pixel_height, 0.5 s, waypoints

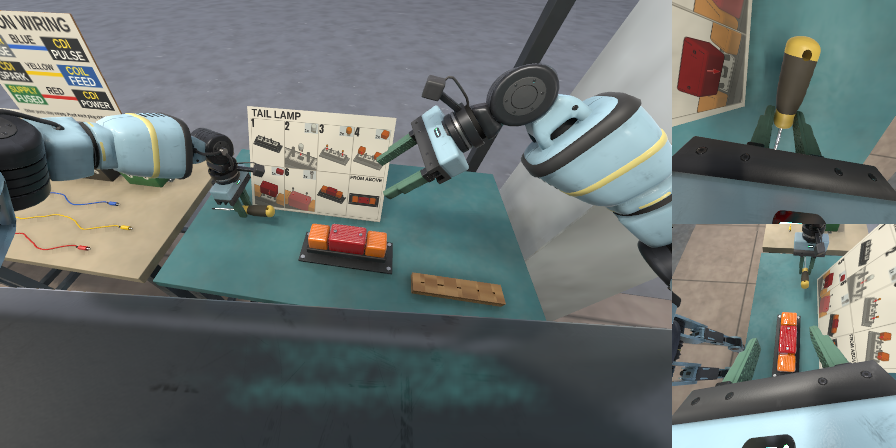R 96 293 344, -71 71 6, -7 -16 99, 70. L -266 526 467, 7 100 -1, -18 0 -98, 27. Base. Head 4 52. Camera 597, 0 79 62, 100 0 0

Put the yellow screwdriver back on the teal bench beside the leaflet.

R387174304 L241215022502501509490
